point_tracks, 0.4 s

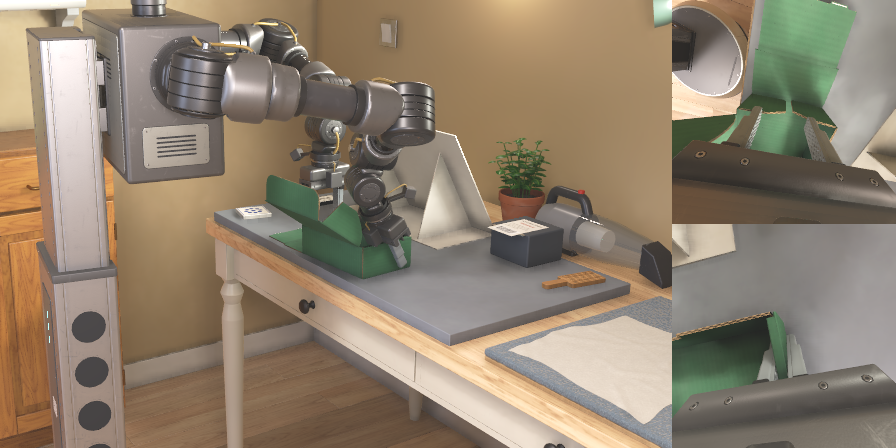R 135 77 2091, 37 76 54, 62 24 -75, 10. L -26 -17 2206, -1 96 29, 79 -17 58, 61. Base. Camera 733, 1 -96 -29
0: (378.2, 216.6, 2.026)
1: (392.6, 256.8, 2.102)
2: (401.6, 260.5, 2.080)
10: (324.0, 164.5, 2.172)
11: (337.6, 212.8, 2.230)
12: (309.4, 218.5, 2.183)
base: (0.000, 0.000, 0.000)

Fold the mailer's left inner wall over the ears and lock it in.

0: (378.5, 225.1, 2.032)
1: (393.7, 264.2, 2.109)
2: (402.5, 267.8, 2.087)
10: (324.1, 159.7, 2.171)
11: (339.9, 208.9, 2.222)
12: (307.3, 212.7, 2.190)
